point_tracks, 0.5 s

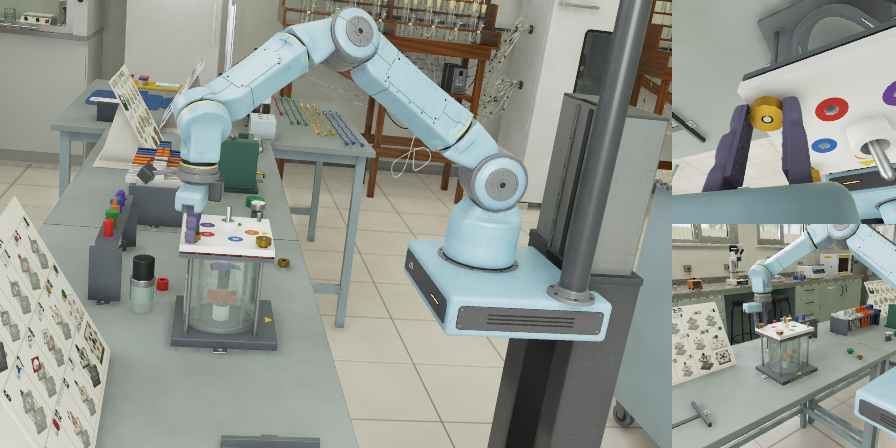R -242 10 1358, -12 95 29, 1 -29 96, 25. Base. Camera 1421, 12 -95 -29
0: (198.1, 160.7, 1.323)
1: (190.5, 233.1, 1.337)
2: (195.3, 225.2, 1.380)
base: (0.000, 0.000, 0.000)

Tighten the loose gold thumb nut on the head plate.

0: (202.2, 161.7, 1.320)
1: (188.8, 232.1, 1.341)
2: (205.9, 228.8, 1.368)
